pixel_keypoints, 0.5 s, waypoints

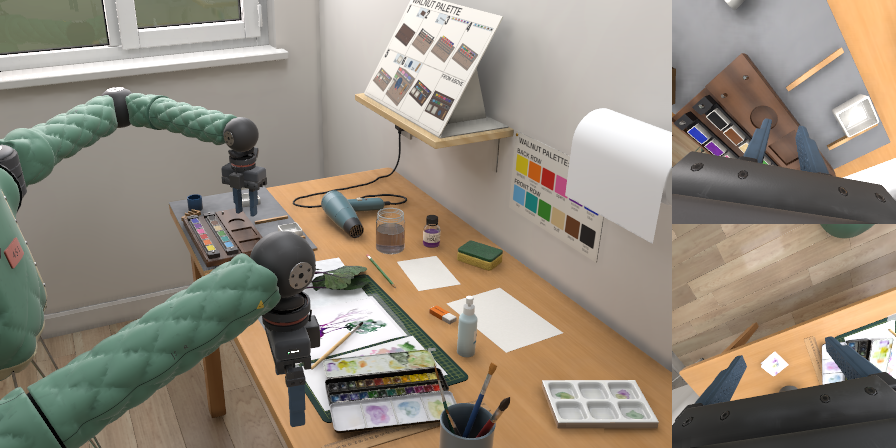R -67 241 1052, 2 90 43, -24 -41 88, 110. L -238 -38 1927, 1 91 42, 90 18 -40, 35. Base. Camera 857, -2 -90 -43

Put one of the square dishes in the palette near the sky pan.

R449642500 L439417490452480498430482484 B500500500
